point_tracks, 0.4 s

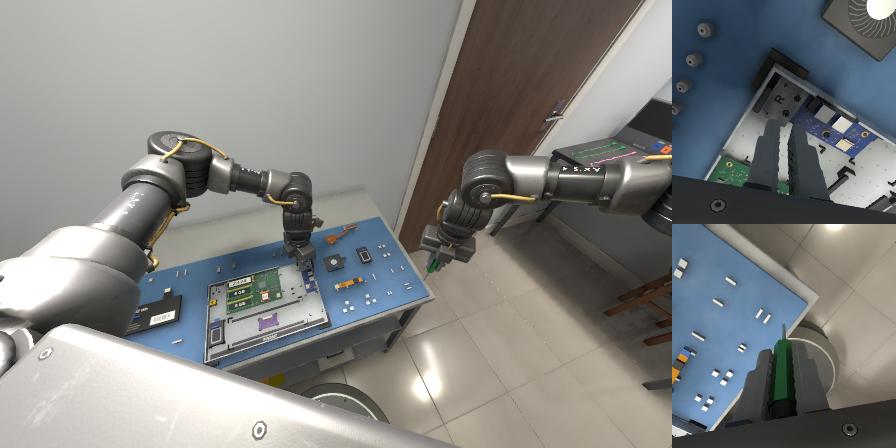R 265 111 608, 0 67 74, 92 29 -26, 16. L -117 132 734, -8 71 70, 61 59 -53, 9. Base. Head 14 48. Camera 692, 0 -67 -74
0: (449.4, 236.0, 0.519)
1: (425.8, 261.6, 0.612)
2: (439.4, 266.0, 0.603)
10: (298.0, 239.1, 0.651)
11: (301.6, 266.3, 0.727)
12: (296.9, 260.3, 0.742)
base: (0.000, 0.000, 0.000)
head: (0.243, 0.836)

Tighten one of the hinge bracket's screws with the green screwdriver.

0: (449.5, 236.0, 0.518)
1: (428.8, 262.6, 0.610)
2: (436.4, 265.0, 0.605)
10: (296.3, 230.8, 0.623)
11: (300.2, 260.2, 0.699)
12: (295.3, 253.9, 0.714)
head: (0.241, 0.836)
